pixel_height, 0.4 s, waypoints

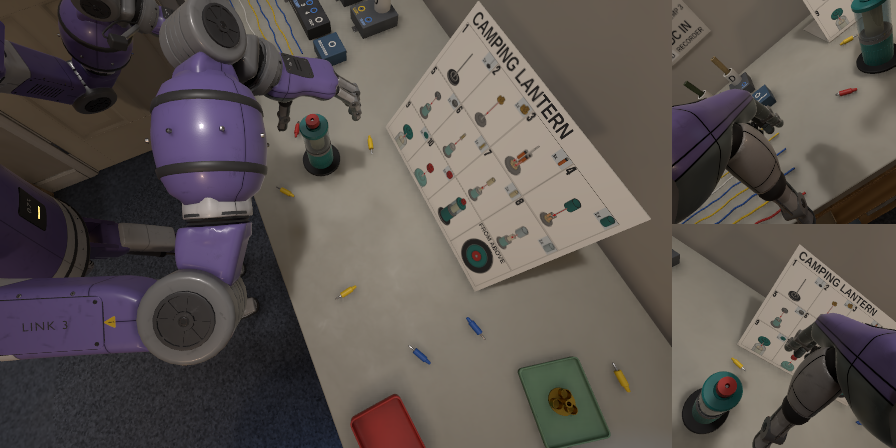R -68 452 346, 0 100 0, 95 0 31, 96, tips 15 -12 123, 21 106 124, 4 106 125, -13 107 122. L -321 551 557, 0 100 0, -95 0 -31, 96, tips 15 12 123, 21 -106 124, 4 -106 125, -13 -107 122. Base. Camera 681, -7 94 32, 100 8 0

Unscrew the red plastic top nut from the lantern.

R314113229500500500500 L209067130 B531500535
